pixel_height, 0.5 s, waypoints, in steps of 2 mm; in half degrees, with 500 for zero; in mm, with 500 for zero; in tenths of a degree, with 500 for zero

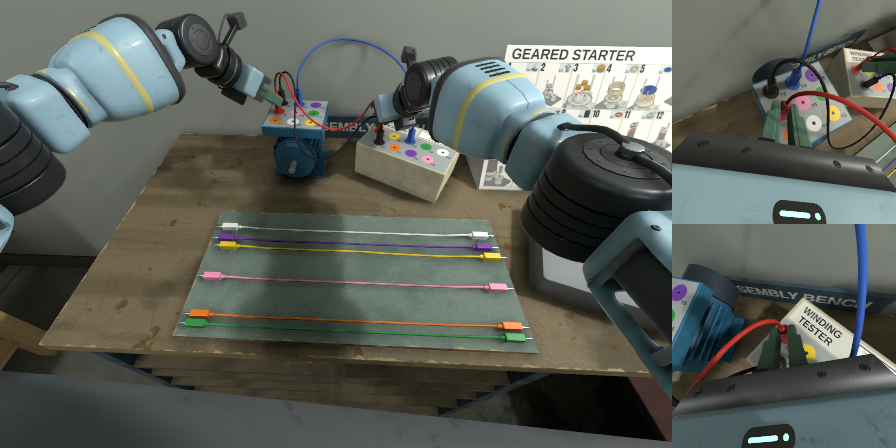R 111 372 624, -24 72 65, 94 -1 35, 11. L -139 320 625, 48 71 52, 74 -1 -67, 11. Base. Camera 1349, 0 77 63, 100 0 0

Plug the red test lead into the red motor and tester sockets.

R381129477497500500489 L275109501495500502489 B500500500
